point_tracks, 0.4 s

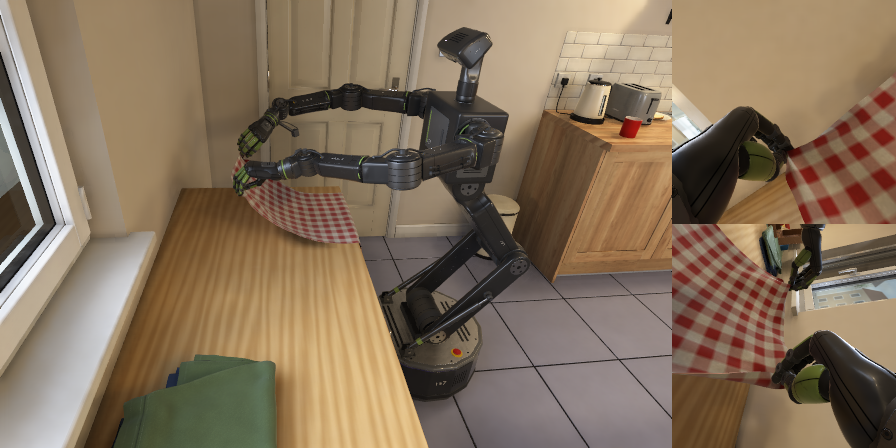R -323 -255 1543, -68 71 15, 10 30 -95, 0, tips 14 57 117, 22 46 122, 3 59 127, -13 49 122, -28 52 109. L -282 -104 1290, -62 69 38, 79 51 35, 0, tips 12 -53 119, 21 -54 125, 4 -59 126, -12 -50 122, -28 -52 109. Base. Camera 1574, 5 -86 -51
0: (267.7, 127.9, 1.524)
1: (246.1, 152.2, 1.552)
2: (245.5, 153.0, 1.533)
3: (0.014, 0.057, 0.117)
4: (0.022, 0.046, 0.122)
5: (0.003, 0.059, 0.127)
6: (-0.013, 0.049, 0.122)
7: (-0.028, 0.052, 0.109)
10: (264.0, 159.1, 1.244)
11: (245.0, 190.5, 1.293)
12: (239.3, 187.0, 1.286)
13: (0.012, -0.053, 0.119)
14: (0.021, -0.054, 0.125)
15: (0.004, -0.059, 0.126)
16: (-0.012, -0.050, 0.122)
17: (-0.028, -0.052, 0.109)
base: (0.000, 0.000, 0.000)

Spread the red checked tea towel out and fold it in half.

0: (267.4, 127.8, 1.524)
1: (245.8, 152.1, 1.552)
2: (245.2, 152.9, 1.533)
3: (0.020, 0.076, 0.104)
4: (0.019, 0.035, 0.116)
5: (0.005, 0.043, 0.118)
6: (-0.013, 0.050, 0.122)
10: (263.1, 158.9, 1.244)
11: (244.1, 190.3, 1.293)
12: (238.4, 186.8, 1.285)
13: (0.020, -0.076, 0.104)
14: (0.019, -0.034, 0.115)
15: (0.004, -0.046, 0.120)
16: (-0.012, -0.051, 0.122)
17: (-0.027, -0.052, 0.109)
